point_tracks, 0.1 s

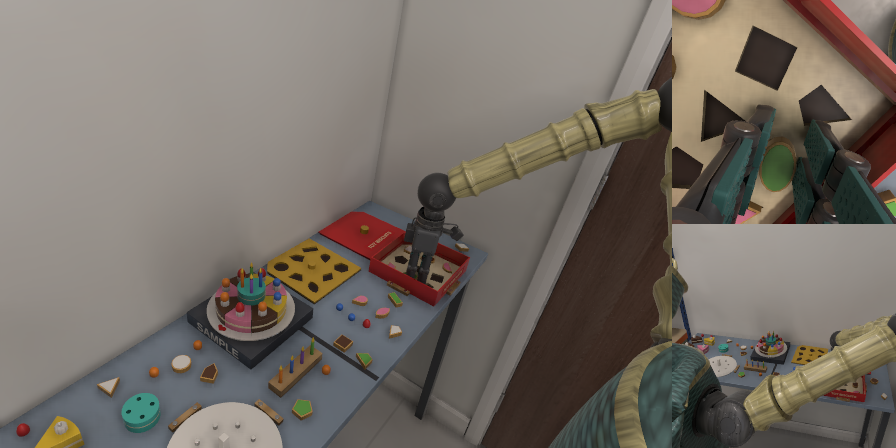R 203 123 1124, -10 84 53, -24 50 -83, 26. Base. Camera 714, 10 -84 -53
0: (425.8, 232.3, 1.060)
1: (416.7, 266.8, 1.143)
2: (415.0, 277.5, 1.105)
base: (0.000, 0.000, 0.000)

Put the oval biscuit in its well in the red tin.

0: (425.7, 232.9, 1.062)
1: (416.1, 270.2, 1.134)
2: (415.4, 275.0, 1.117)
